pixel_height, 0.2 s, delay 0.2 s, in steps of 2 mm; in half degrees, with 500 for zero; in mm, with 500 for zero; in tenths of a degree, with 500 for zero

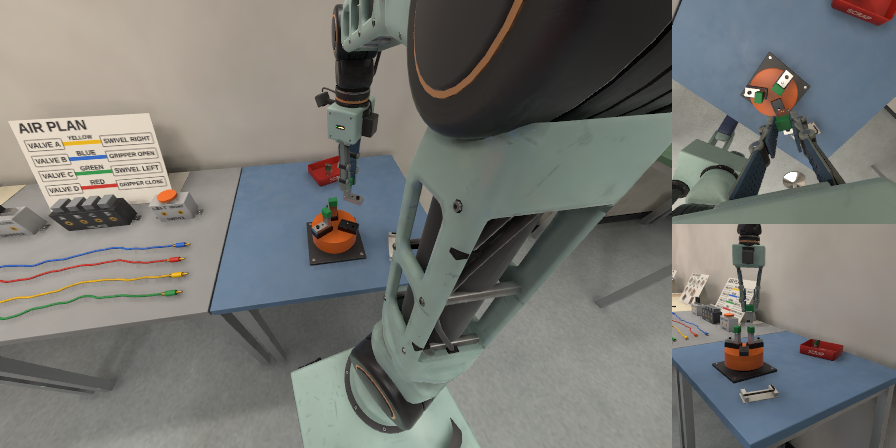R 30 336 456, 0 100 1, 47 -1 88, 23. Base. Camera 1390, 0 74 68, 100 0 0

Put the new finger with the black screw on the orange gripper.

R343198502499488500477
